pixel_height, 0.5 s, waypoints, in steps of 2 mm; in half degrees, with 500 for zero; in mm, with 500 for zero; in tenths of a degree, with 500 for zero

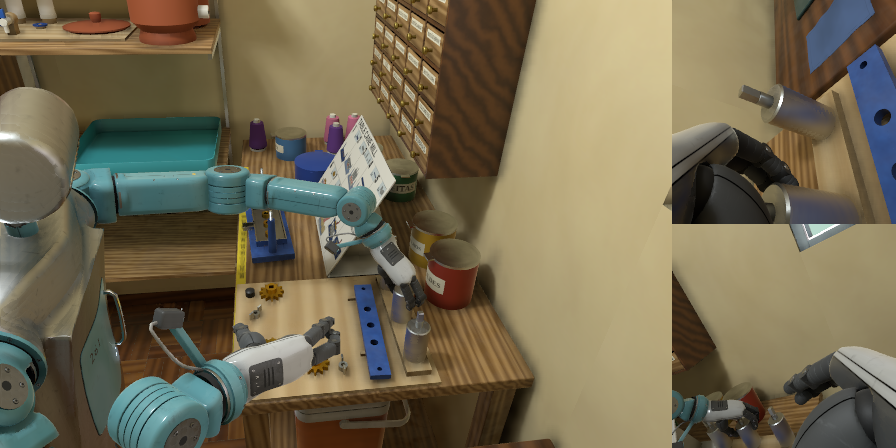R -56 469 480, -3 40 92, 100 -2 4, 96, tips 15 -12 123, 21 106 124, 4 106 125. L 160 692 812, 27 94 20, -61 1 79, 39, tips 15 -19 124, 24 -73 126, 6 -73 125. Base. Camera 1616, 1 54 84, 100 -3 0

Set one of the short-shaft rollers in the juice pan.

R284328574 L403276487501499499485t502473493i498515497m499514496 B500500500
